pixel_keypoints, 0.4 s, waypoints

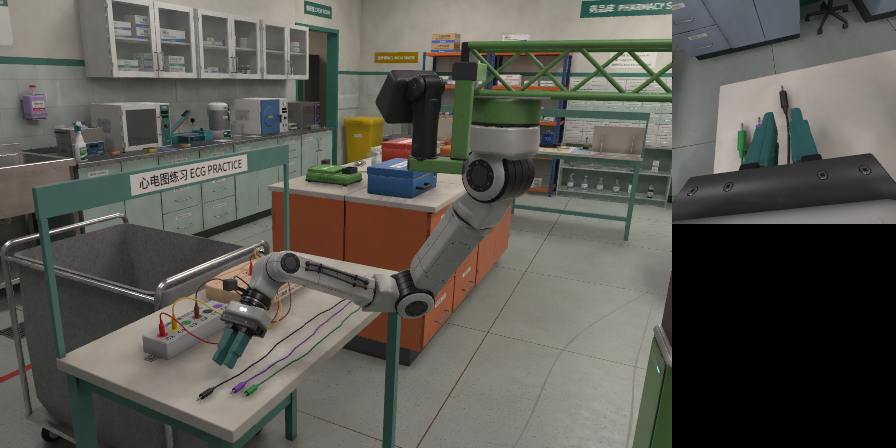R -234 285 1113, -39 79 -47, -87 -14 48, 19. Base. Camera 625, 1 -96 -26

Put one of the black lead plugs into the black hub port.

R406658483386739482372731482 B500500500
